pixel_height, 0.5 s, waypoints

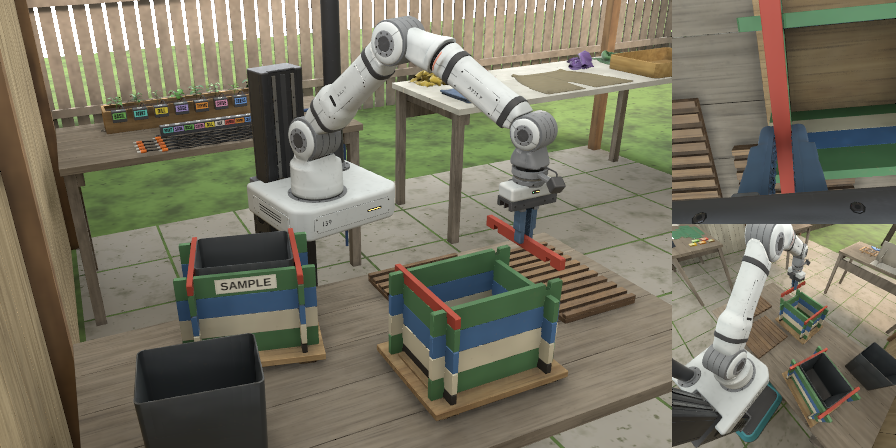R 368 584 1199, 0 100 0, -92 0 -39, 11. Base. Camera 880, -1 41 91, 100 3 0

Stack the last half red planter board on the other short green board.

R521249263500500500489 B500500500
